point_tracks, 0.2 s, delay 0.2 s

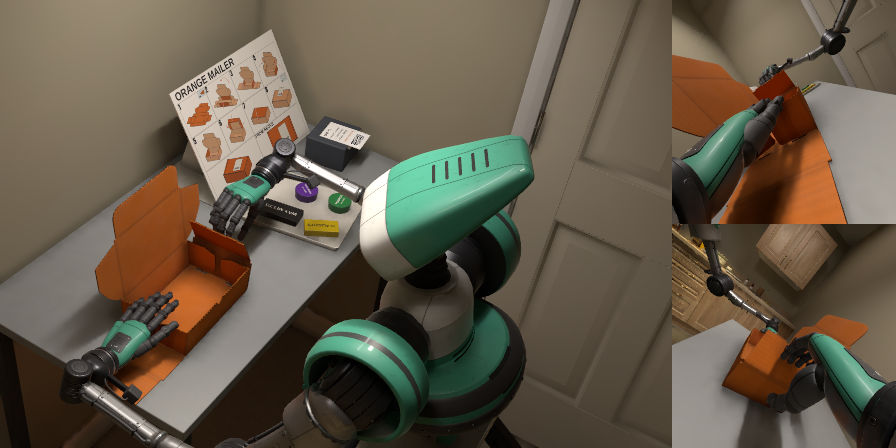R -220 22 1902, -40 91 10, -34 -5 -94, 58, tips 15 10 125, 21 83 125, 4 84 125, -12 84 122, -27 85 109. L -363 249 1764, 25 29 92, -39 90 -18, 29, tips 54 -104 75, 27 -143 97, 4 -153 102, -18 -145 98, -39 -122 86. Base. Camera 2158, 12 -76 -64
0: (255.2, 182.5, 1.890)
1: (241.3, 233.9, 1.938)
2: (225.3, 232.7, 1.865)
3: (0.015, 0.010, 0.125)
4: (0.021, 0.083, 0.125)
5: (0.004, 0.084, 0.125)
6: (-0.012, 0.084, 0.122)
7: (-0.027, 0.085, 0.109)
10: (126.3, 336.7, 1.653)
11: (148.9, 358.4, 1.759)
12: (159.4, 335.6, 1.768)
13: (0.054, -0.104, 0.075)
14: (0.027, -0.143, 0.097)
15: (0.004, -0.153, 0.102)
16: (-0.018, -0.145, 0.098)
17: (-0.039, -0.122, 0.086)
base: (0.000, 0.000, 0.000)

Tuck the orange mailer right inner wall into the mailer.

0: (240.0, 204.6, 1.881)
1: (226.5, 256.4, 1.926)
2: (211.4, 255.9, 1.852)
3: (0.015, 0.011, 0.125)
6: (-0.012, 0.083, 0.122)
7: (-0.028, 0.085, 0.109)
10: (126.1, 339.6, 1.663)
11: (149.2, 363.7, 1.767)
12: (159.9, 339.5, 1.778)
13: (0.059, -0.101, 0.077)
15: (0.005, -0.153, 0.101)
16: (-0.018, -0.144, 0.098)
17: (-0.041, -0.113, 0.094)
